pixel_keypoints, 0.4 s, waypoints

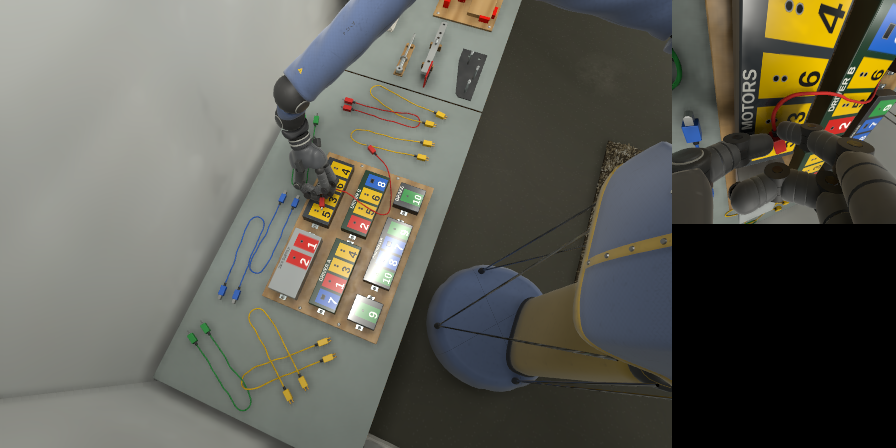R -39 -78 1171, 30 76 58, 86 5 -51, 0, tips 0 -23 167, 15 2 171, -15 -26 118. Base. Camera 2005, -5 -32 -95

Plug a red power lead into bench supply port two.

R471398466t500502499i500492495m500501500 B500500500
